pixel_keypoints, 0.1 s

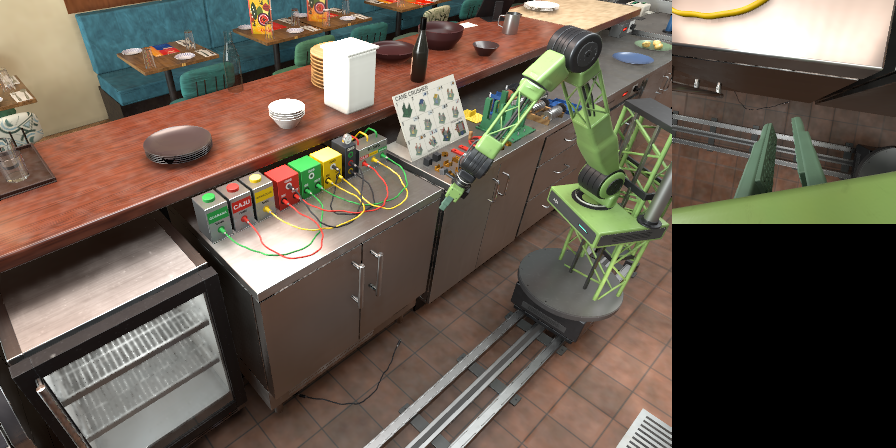R 417 -66 1776, -34 62 71, 45 -55 70, 21. Base. Camera 1913, -1 -79 -61

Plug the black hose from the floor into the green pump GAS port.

R620449508 B500500500
